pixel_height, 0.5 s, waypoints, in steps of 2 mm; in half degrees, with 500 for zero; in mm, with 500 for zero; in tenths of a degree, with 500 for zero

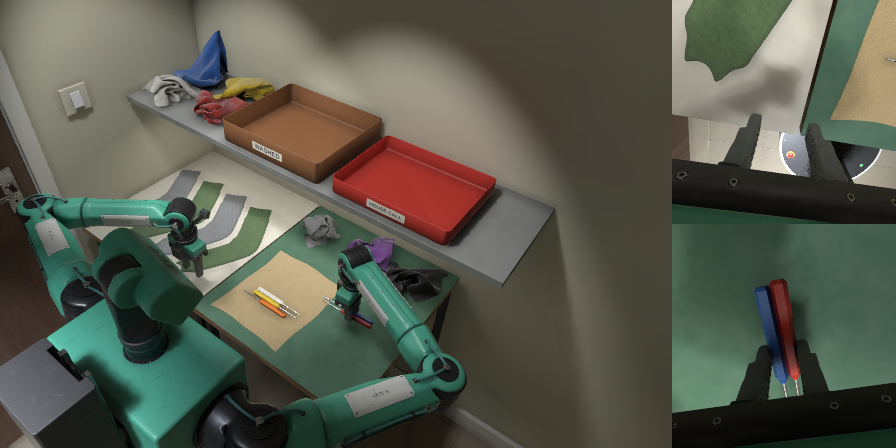R 81 1132 918, 0 100 0, -57 0 -82, 26. L -386 1088 1036, 1 100 0, 80 0 -60, 46. Base. Camera 1960, 2 66 75, 100 -3 0

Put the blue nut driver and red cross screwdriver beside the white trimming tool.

R285296417500503500494 L192267436 B500500500
